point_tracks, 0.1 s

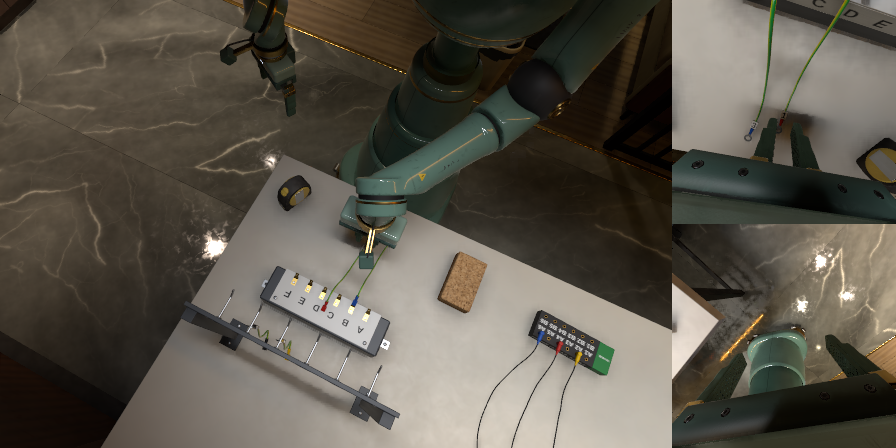R -132 -299 888, -3 35 94, -53 -80 29, 110. L 63 30 796, -3 35 94, -91 -41 12, 20. Base. Camera 802, 3 -35 -93
0: (270.2, 49.8, 0.775)
1: (291.0, 111.2, 0.869)
2: (263.1, 70.6, 0.906)
10: (373.2, 216.1, 0.684)
11: (357.0, 233.8, 0.799)
12: (375.2, 241.9, 0.794)
base: (0.000, 0.000, 0.000)

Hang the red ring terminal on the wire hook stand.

0: (270.2, 49.7, 0.775)
1: (291.0, 111.1, 0.869)
2: (263.1, 70.5, 0.906)
10: (373.3, 217.1, 0.689)
11: (357.3, 234.5, 0.804)
12: (375.4, 242.6, 0.799)
